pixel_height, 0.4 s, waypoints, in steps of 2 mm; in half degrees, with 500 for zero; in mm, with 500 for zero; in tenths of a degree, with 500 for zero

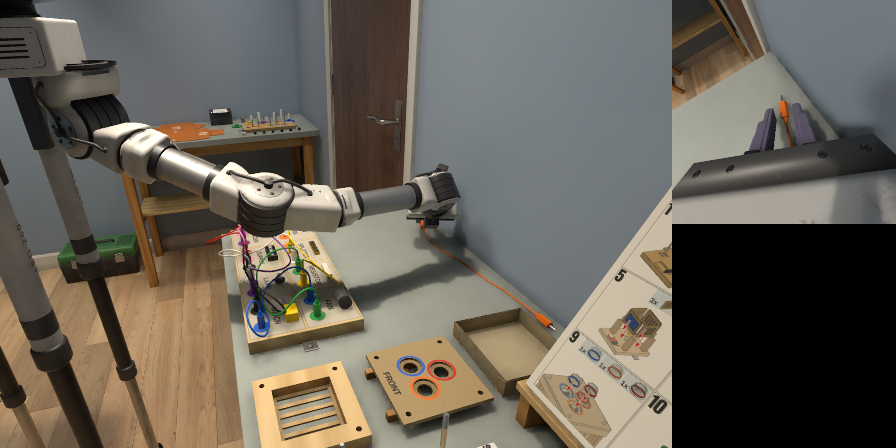R 217 451 977, 5 63 78, 100 2 -8, 24. Base. Camera 1285, -1 43 90, 100 3 0

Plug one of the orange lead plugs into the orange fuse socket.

R423218414499509500500 B500500500
